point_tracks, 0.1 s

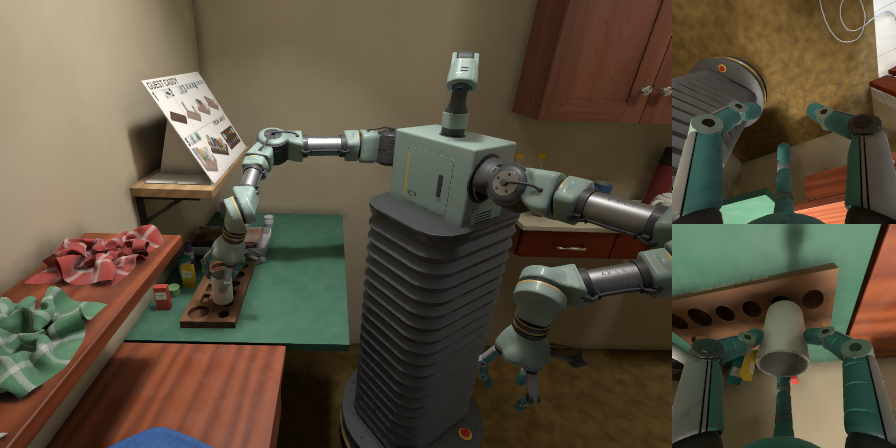R -323 158 1046, -35 81 47, -61 19 -77, 52, tips 0 -34 146, 29 16 146, -30 17 146. L 352 332 750, -4 90 43, 8 43 -90, 60, tips 0 38 146, 33 -19 146, -33 -19 146. Base. Camera 1511, 4 -90 -43
0: (229.6, 245.6, 0.990)
1: (231.1, 275.0, 1.074)
2: (209.5, 282.7, 1.019)
3: (0.000, -0.034, 0.146)
4: (0.029, 0.016, 0.146)
5: (-0.030, 0.017, 0.146)
10: (523.8, 341.3, 0.699)
11: (519.2, 403.8, 0.714)
12: (499.3, 371.1, 0.786)
13: (0.000, 0.038, 0.146)
14: (0.033, -0.019, 0.146)
15: (-0.033, -0.019, 0.146)
base: (0.000, 0.000, 0.000)

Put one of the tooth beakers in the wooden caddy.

0: (210.0, 254.8, 0.963)
1: (210.5, 285.1, 1.041)
2: (192.2, 291.7, 0.997)
3: (0.000, -0.025, 0.144)
4: (0.017, 0.010, 0.142)
5: (-0.020, 0.010, 0.143)
10: (523.9, 341.3, 0.699)
11: (519.3, 403.8, 0.714)
12: (499.4, 371.2, 0.786)
